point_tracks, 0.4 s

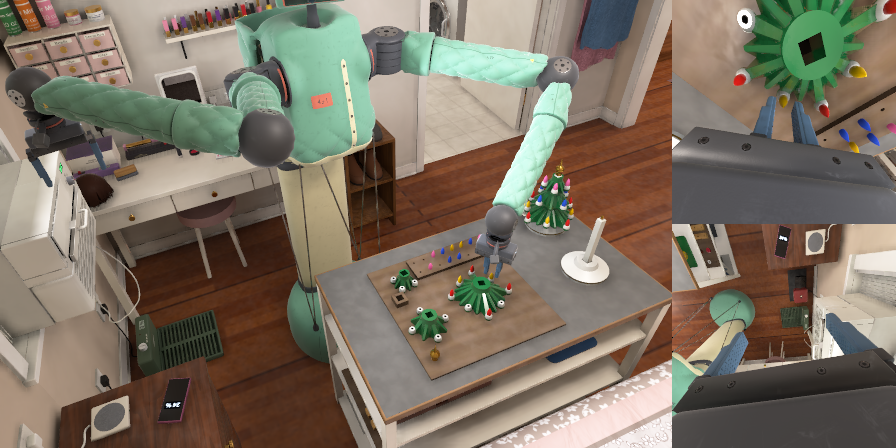R -611 -121 1123, 9 75 65, -88 37 -31, 110. L 486 147 1489, 9 76 65, -84 -30 46, 24. Base. Camera 1977, -9 -76 -65
0: (50.3, 126.0, 1.045)
1: (103.0, 162.2, 1.143)
2: (45.1, 180.7, 1.103)
10: (496.1, 242.2, 1.412)
11: (484.2, 268.0, 1.499)
12: (498.0, 272.8, 1.479)
base: (0.000, 0.000, 0.000)

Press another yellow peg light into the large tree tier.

0: (50.3, 126.3, 1.045)
1: (103.0, 162.5, 1.143)
2: (45.1, 181.0, 1.103)
10: (480.0, 221.5, 1.435)
11: (469.1, 248.0, 1.523)
12: (482.5, 252.5, 1.503)
